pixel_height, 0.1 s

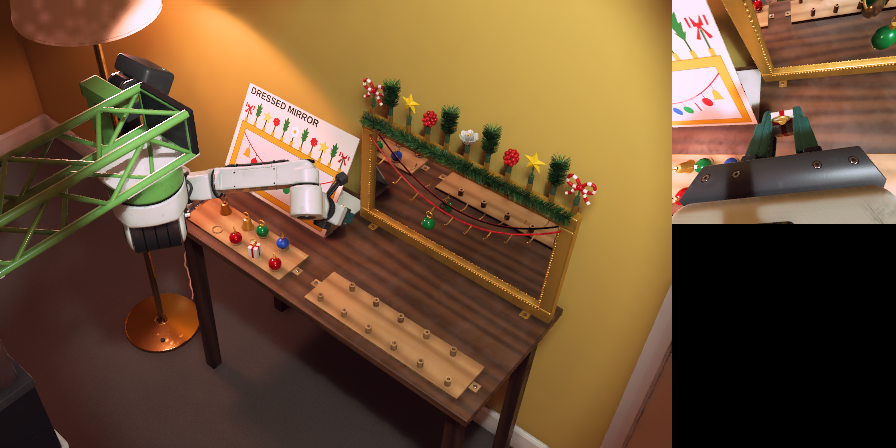R 17 1369 1489, 39 71 59, 83 0 -56, 26. Base. Camera 1545, 0 69 73, 100 0 0

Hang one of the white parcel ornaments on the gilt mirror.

R366217184499509499494 B500500500
